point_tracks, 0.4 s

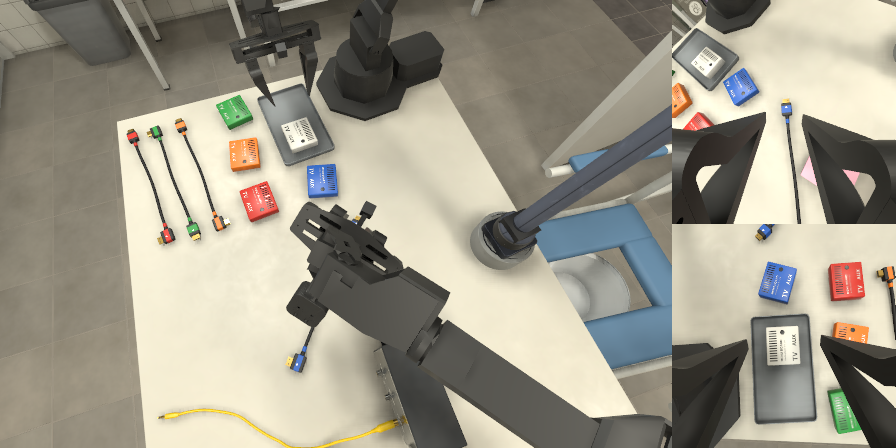R -86 -242 638, 17 73 67, -92 35 -15, 66. L 29 5 534, 14 -23 96, 84 54 0, 33. Camera 623, -1 -39 -92
0: (269.5, 20.5, 0.558)
1: (310.4, 85.9, 0.644)
2: (266.8, 99.7, 0.632)
10: (344.5, 250.0, 0.419)
11: (367.8, 235.5, 0.534)
12: (339.3, 217.0, 0.534)

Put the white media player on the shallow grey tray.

0: (268.6, 15.6, 0.552)
1: (310.0, 82.3, 0.638)
2: (265.9, 96.1, 0.625)
10: (344.4, 249.9, 0.419)
11: (367.8, 235.5, 0.534)
12: (339.3, 217.0, 0.534)
